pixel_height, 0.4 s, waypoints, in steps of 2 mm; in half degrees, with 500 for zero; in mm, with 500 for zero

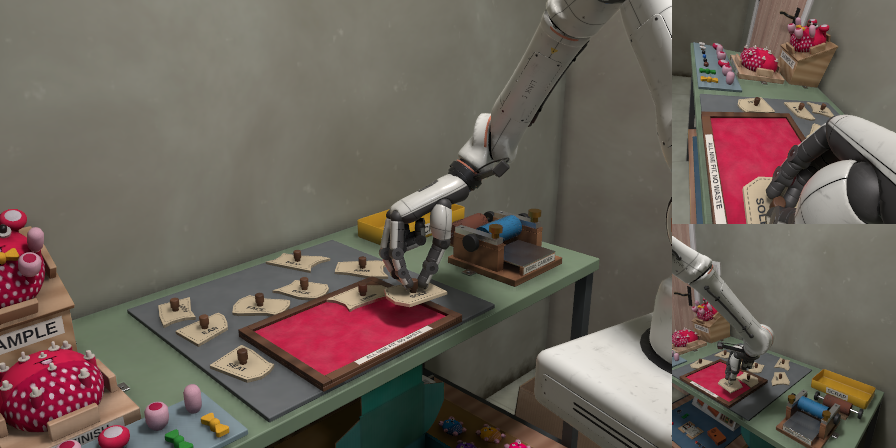R 123 522 1143, -9 96 -26, -100 -9 1, 6, tips 21 54 177, 34 82 178, 9 81 178, -14 61 80, -31 59 73. Camera 1416, -1 34 94, 100 4 0

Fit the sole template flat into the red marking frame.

R413292435499487501494t502514495i498492497m500494497r500500500l501500500
